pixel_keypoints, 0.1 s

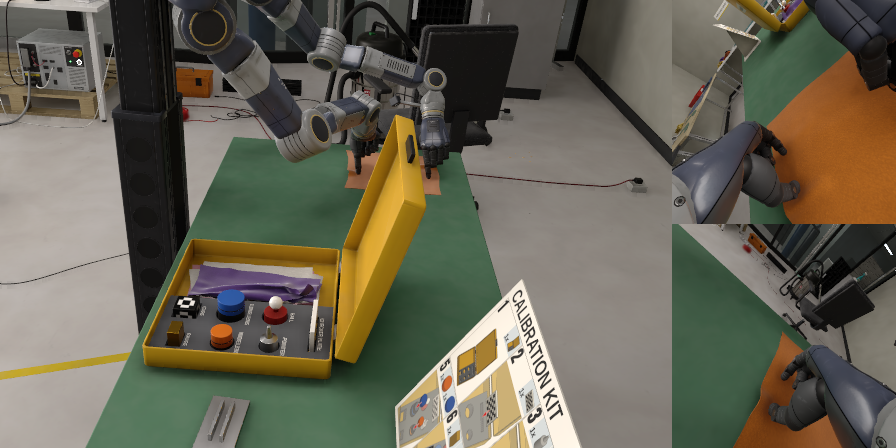R 62 -162 1796, 2 86 51, 6 -51 86, 23, tips 15 20 124, 15 72 126, 6 44 74, -10 40 66, -21 39 60. L 252 -150 1796, 5 87 49, 5 -49 87, 27, tips 15 -18 125, 15 -75 126, 7 -44 74, -10 -40 66, -22 -39 59. Base. Camera 771, 6 -86 -50

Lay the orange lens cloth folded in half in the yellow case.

R521351500521416503522408499t501504500i500499500m500500500r500500500l500500500 L591357501589415496591421506t500482496i501516496m500500498r500500498l501500498 B500500500
